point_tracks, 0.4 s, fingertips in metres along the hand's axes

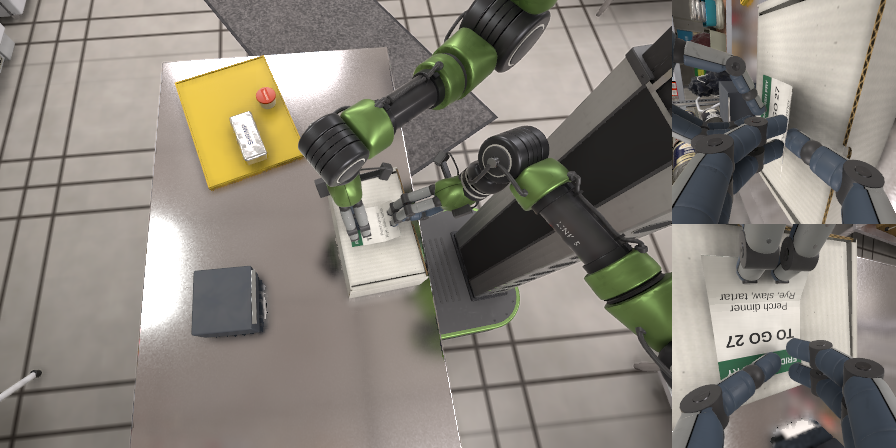R 42 7 704, 26 69 68, 17 66 -73, 5, tips 0 -11 145, 12 11 147, -12 11 147. L 118 -14 710, -82 34 46, 54 19 82, 0, tips 0 8 145, 12 -4 147, -12 -5 146. Base. Camera 764, 1 -35 -94
0: (341.6, 178.4, 0.623)
1: (355.4, 222.4, 0.713)
2: (358.2, 231.0, 0.695)
3 thumb: (0.000, -0.011, 0.145)
4 index: (0.012, 0.011, 0.147)
5 middle: (-0.012, 0.011, 0.147)
10: (456.8, 192.0, 0.655)
11: (398.3, 216.6, 0.718)
12: (394.1, 214.4, 0.702)
13 thumb: (0.000, 0.008, 0.145)
14 index: (0.012, -0.004, 0.147)
15 middle: (-0.012, -0.005, 0.146)
base: (0.000, 0.000, 0.000)

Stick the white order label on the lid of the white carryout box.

0: (343.1, 180.9, 0.634)
1: (356.6, 223.8, 0.725)
2: (359.4, 232.4, 0.707)
3 thumb: (0.000, -0.012, 0.145)
4 index: (0.012, 0.011, 0.146)
5 middle: (-0.012, 0.011, 0.146)
10: (454.1, 189.3, 0.642)
11: (398.7, 215.7, 0.717)
12: (392.8, 213.7, 0.699)
13 thumb: (0.000, 0.013, 0.145)
14 index: (0.012, -0.008, 0.147)
15 middle: (-0.012, -0.010, 0.146)
